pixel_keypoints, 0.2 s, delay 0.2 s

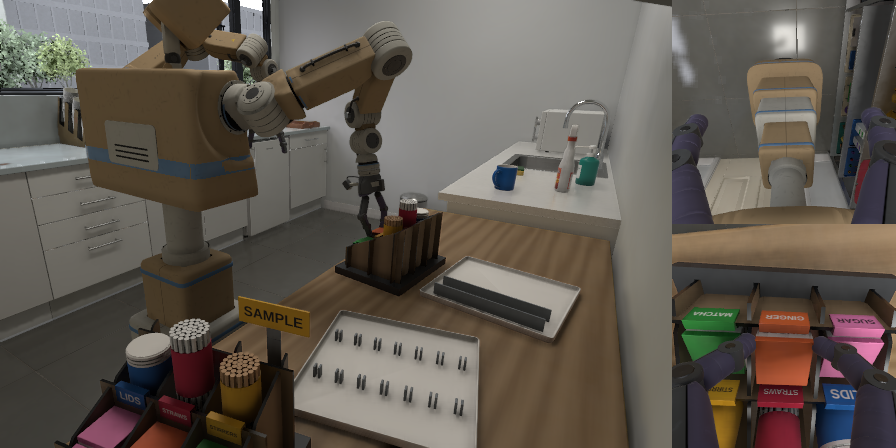R 108 11 1118, 13 97 20, 62 -24 75, 45, tips 0 -31 146, 0 31 146. L -229 -254 1340, -3 95 32, 85 19 -49, 126, tips 0 75 146, 0 -74 147. Base. Camera 1309, 3 -95 -32

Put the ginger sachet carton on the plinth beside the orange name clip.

R533440500530509497545499503t500495500i500505500 L429327500447387500414380500 B500500500
